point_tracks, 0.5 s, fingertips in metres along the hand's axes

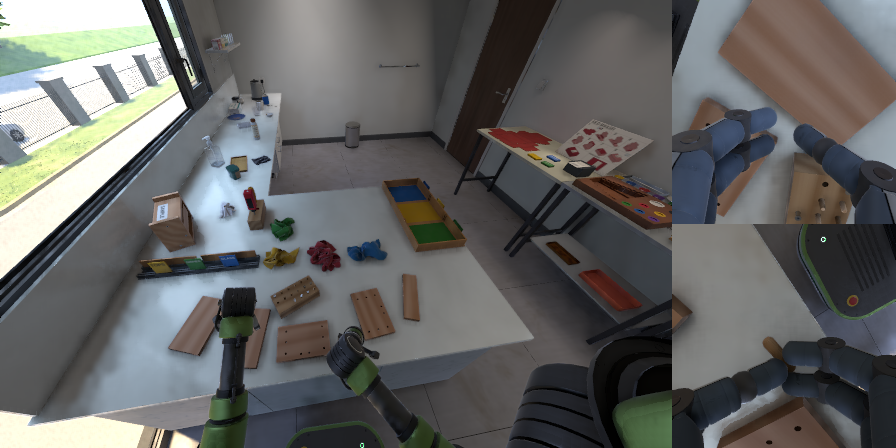R 50 447 764, 0 73 69, -37 64 -68, 0, tips 0 -6 129, 12 8 132, -12 5 130. L -286 335 757, 0 77 63, -57 -52 64, 13, tips 0 16 146, 12 -14 147, -12 -14 147. Base. Head -6 43. Camera 1710, 0 -73 -69
0: (351.4, 341.3, 0.681)
1: (350.6, 351.2, 0.770)
2: (348.7, 357.3, 0.757)
3 thumb: (0.000, -0.006, 0.129)
4 index: (0.012, 0.008, 0.132)
5 middle: (-0.012, 0.005, 0.130)
10: (240.8, 302.6, 0.681)
11: (248.9, 318.3, 0.768)
12: (252.0, 326.0, 0.747)
13 thumb: (0.000, 0.016, 0.146)
14 index: (0.012, -0.014, 0.147)
15 middle: (-0.012, -0.014, 0.147)
base: (0.000, 0.000, 0.000)
head: (-0.103, 0.756)

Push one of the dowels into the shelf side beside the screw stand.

0: (347.2, 343.2, 0.661)
1: (346.5, 342.9, 0.768)
2: (345.7, 349.5, 0.757)
3 thumb: (0.000, -0.005, 0.128)
4 index: (0.012, 0.002, 0.128)
10: (248.7, 296.8, 0.697)
11: (257.3, 314.3, 0.780)
12: (260.5, 321.6, 0.757)
